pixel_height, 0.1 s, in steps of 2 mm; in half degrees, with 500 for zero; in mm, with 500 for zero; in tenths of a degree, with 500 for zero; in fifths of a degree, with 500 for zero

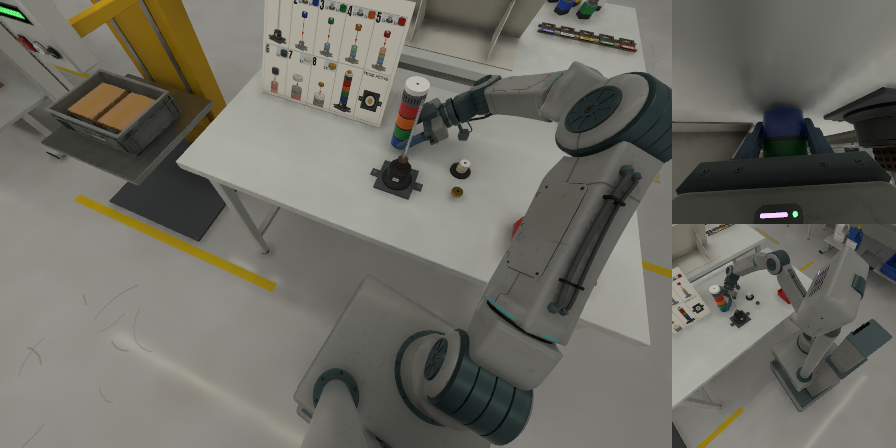R 188 555 566, -77 64 5, -6 1 -100, 55. Base. Head 33 63. Camera 1363, 0 89 46, 100 0 0

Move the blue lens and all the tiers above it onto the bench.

R400138400500500500492
